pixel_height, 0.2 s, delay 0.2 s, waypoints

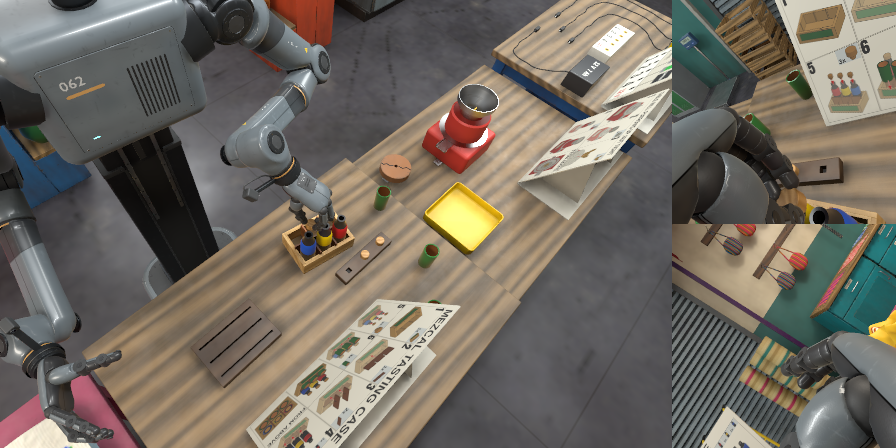R -326 761 107, 99 -14 3, 3 0 -100, 96, tips 17 -13 122, 29 106 123, 6 107 125, -18 107 121. L 5 787 475, -1 100 -1, -97 -1 25, 12, tips 16 -34 123, 25 -63 124, 6 -63 124, -14 -42 56. Camera 979, 7 86 51, 100 -8 0

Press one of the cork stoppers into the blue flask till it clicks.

R104391218500499500500t500500500i500500500m500500500r500500500 L308226168500500500488t505468485i499518493m500516492r500500500
